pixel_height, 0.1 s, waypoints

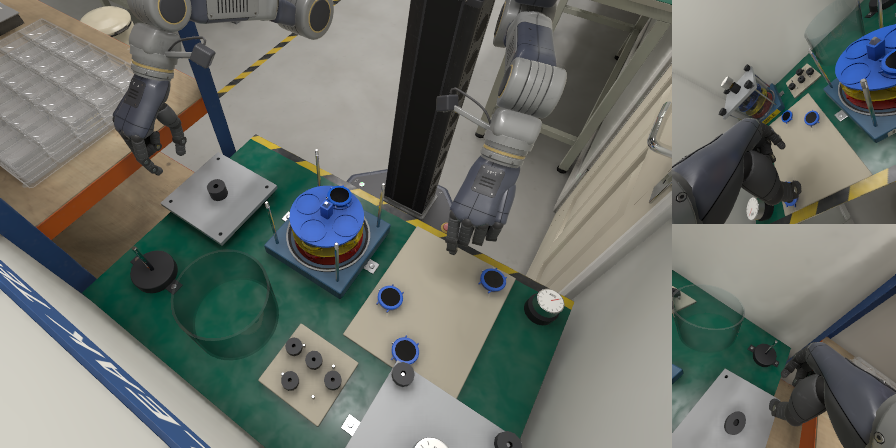R -296 518 471, 7 100 -5, -57 0 -82, 22, tips 15 21 124, 15 72 126, 6 43 74, -10 41 66, -22 39 59. L 197 569 349, 8 100 -5, 53 0 85, 35, tips 15 -12 125, 15 -81 126, 6 -43 74, -10 -40 66, -21 -40 59. Base. Camera 691, -1 84 54, 100 2 0

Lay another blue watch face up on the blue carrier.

R167158173500500500501t500500500i500500500m500500499r500500500l501500500 L471241107499510500501t500500500i500499500m500500500r500500500l501500499 B500500500
